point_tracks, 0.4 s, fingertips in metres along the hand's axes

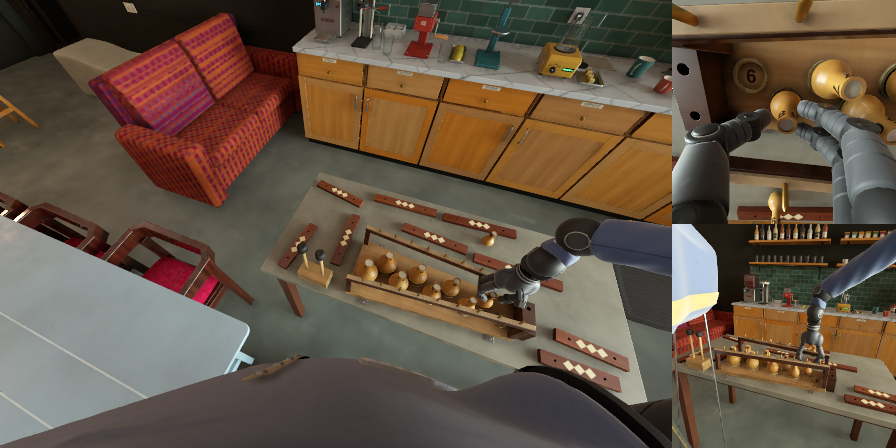R 530 242 849, 1 57 82, -93 -30 22, 30, tips 0 -27 177, 15 26 178, -15 25 178. Base. Camera 933, -1 -58 -82
0: (512.7, 281.6, 0.750)
1: (500.4, 297.7, 0.844)
2: (484.7, 292.3, 0.855)
3 thumb: (0.000, -0.027, 0.177)
4 index: (0.015, 0.026, 0.178)
5 middle: (-0.015, 0.025, 0.178)
base: (0.000, 0.000, 0.000)

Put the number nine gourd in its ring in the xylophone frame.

0: (519.8, 276.8, 0.721)
1: (506.9, 294.1, 0.814)
2: (489.4, 288.3, 0.826)
3 thumb: (0.000, -0.029, 0.177)
4 index: (0.015, 0.027, 0.178)
5 middle: (-0.015, 0.027, 0.178)
